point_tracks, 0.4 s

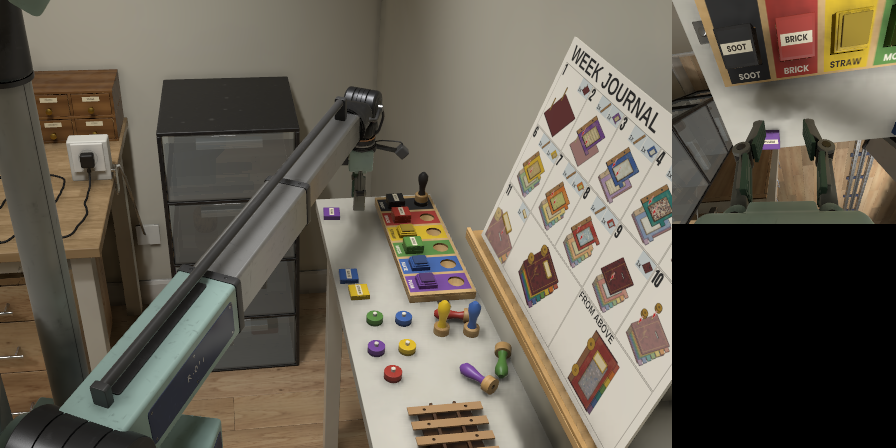R 50 -59 1737, -3 85 53, 5 53 -84, 48. Base. Camera 1788, 3 -85 -53
0: (359.2, 149.5, 1.673)
1: (355.9, 189.6, 1.766)
2: (358.2, 204.8, 1.708)
base: (0.000, 0.000, 0.000)

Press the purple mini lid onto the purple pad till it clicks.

0: (332.1, 151.2, 1.705)
1: (330.5, 190.5, 1.797)
2: (331.3, 205.5, 1.740)
